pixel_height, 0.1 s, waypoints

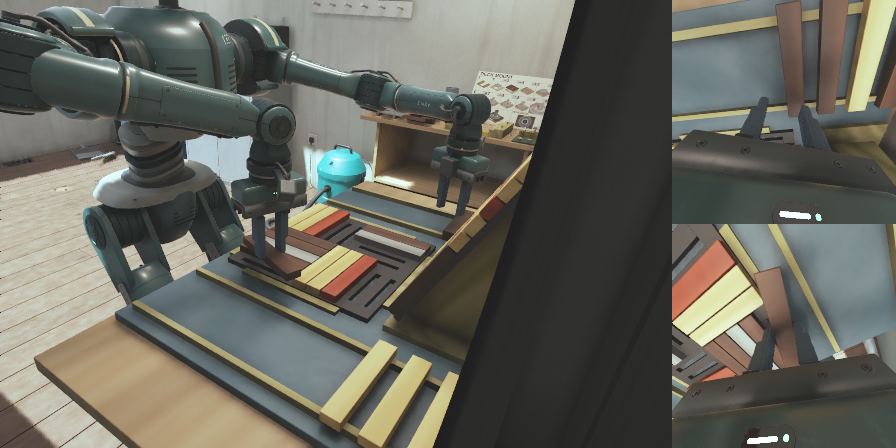R -89 347 618, 0 100 0, -80 0 -61, 27. L 274 351 854, -1 100 -1, 61 0 -80, 43. Base. Camera 436, 3 43 90, 100 -6 0

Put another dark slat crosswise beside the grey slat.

R264241084500482500493 L458204081500481500500 B500500500
